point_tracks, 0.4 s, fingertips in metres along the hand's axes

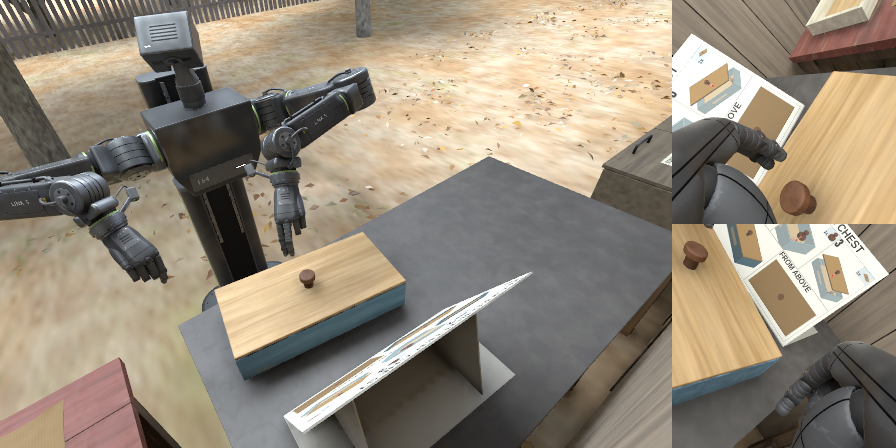R -361 103 721, 7 77 63, 83 31 -47, 17, tips 13 19 105, 13 59 105, 6 36 62, -8 33 55, -18 33 50. L -106 30 801, 9 78 62, -9 -61 78, 81, tips 13 10 103, 19 -86 105, 5 -89 105, -8 -34 54, -18 -32 49. Base. Camera 1510, -8 -77 -63
0: (129.7, 228.9, 0.644)
1: (150.6, 270.7, 0.729)
2: (161.3, 277.5, 0.712)
3 thumb: (0.013, 0.019, 0.105)
4 index: (0.013, 0.059, 0.105)
5 middle: (0.006, 0.036, 0.062)
6 ring: (-0.008, 0.033, 0.055)
7 little: (-0.018, 0.033, 0.050)
10: (277.3, 191.6, 0.726)
11: (288.0, 222.4, 0.840)
12: (287.4, 251.4, 0.761)
13 thumb: (0.013, 0.010, 0.103)
14 index: (0.019, -0.086, 0.105)
15 middle: (0.005, -0.089, 0.105)
16 ring: (-0.008, -0.034, 0.054)
17 little: (-0.018, -0.032, 0.049)
base: (0.000, 0.000, 0.000)

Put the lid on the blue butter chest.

0: (129.7, 228.8, 0.644)
1: (150.6, 270.6, 0.729)
2: (161.3, 277.4, 0.712)
3 thumb: (0.013, 0.018, 0.104)
5 middle: (0.006, 0.037, 0.061)
10: (264.4, 173.0, 0.745)
11: (275.6, 204.8, 0.860)
12: (274.0, 232.0, 0.782)
14 index: (0.020, -0.089, 0.105)
15 middle: (0.005, -0.090, 0.105)
16 ring: (-0.008, -0.034, 0.055)
